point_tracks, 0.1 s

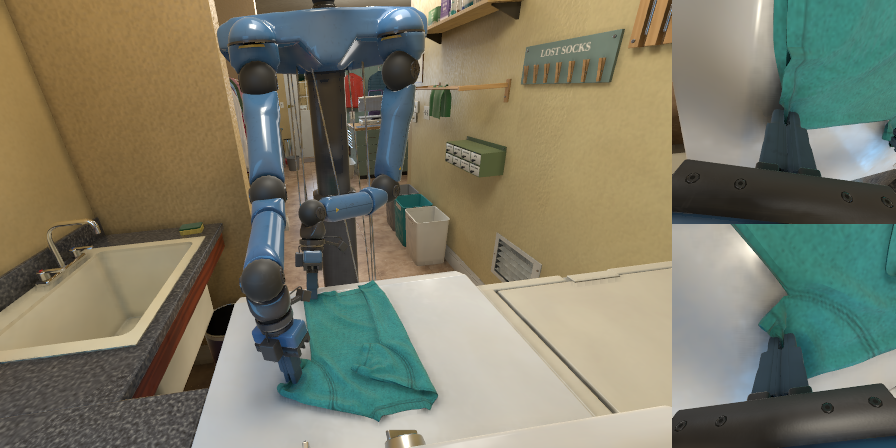R -87 303 629, 19 92 35, 92 -4 -39, 4. L -66 193 855, 0 100 3, 13 3 -99, 4. Base. Camera 1478, -7 -91 -40
0: (276.8, 325.3, 0.587)
1: (287.2, 371.7, 0.634)
2: (297.2, 373.4, 0.624)
10: (311.1, 249.7, 0.852)
11: (311.2, 294.2, 0.843)
12: (310.8, 292.0, 0.867)
base: (0.000, 0.000, 0.000)

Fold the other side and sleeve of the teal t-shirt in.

0: (273.7, 320.1, 0.588)
1: (287.8, 368.2, 0.630)
2: (297.1, 368.9, 0.622)
10: (314.9, 248.3, 0.862)
11: (311.9, 292.5, 0.845)
12: (311.1, 291.2, 0.865)
